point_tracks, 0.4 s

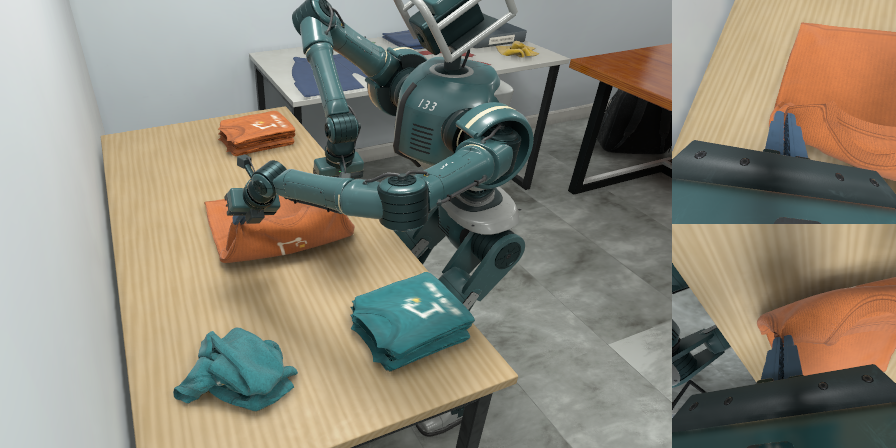R 0 -63 1319, -6 72 69, -93 20 -30, 3. L -228 -12 1250, -46 38 80, 87 -2 50, 4. Base. Camera 1619, 0 -82 -57
0: (338.1, 159.3, 1.236)
1: (339.2, 197.0, 1.322)
2: (330.6, 198.8, 1.316)
10: (255.3, 196.4, 1.154)
11: (243.1, 218.0, 1.256)
12: (233.4, 218.1, 1.244)
base: (0.000, 0.000, 0.000)

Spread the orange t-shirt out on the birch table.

0: (345.8, 181.4, 1.219)
1: (344.5, 215.8, 1.311)
2: (336.9, 217.5, 1.305)
10: (257.7, 221.4, 1.137)
11: (248.1, 237.6, 1.245)
12: (237.7, 238.5, 1.233)
